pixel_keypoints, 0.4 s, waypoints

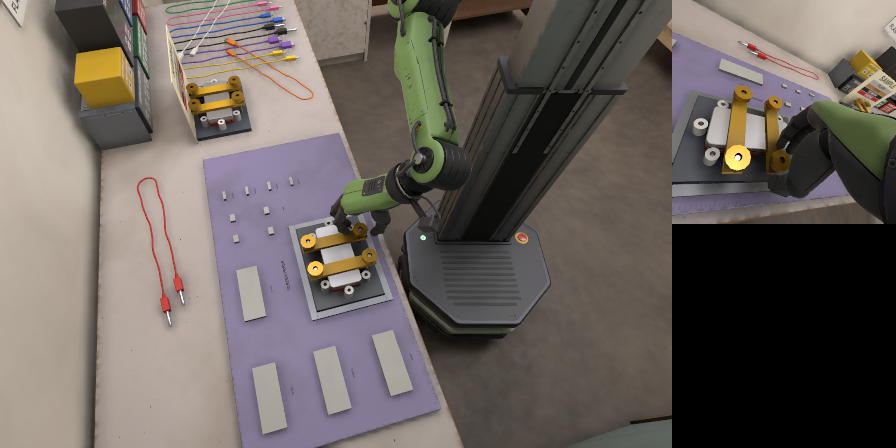R 46 8 760, 0 50 86, -98 -18 10, 37, tips 15 21 124, 24 72 125, 6 73 125, -10 40 66. Base. Camera 728, 1 -51 -86

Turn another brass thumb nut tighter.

R527449493537499502510509486t500500500i500500500m500500500r500500500 B500500500
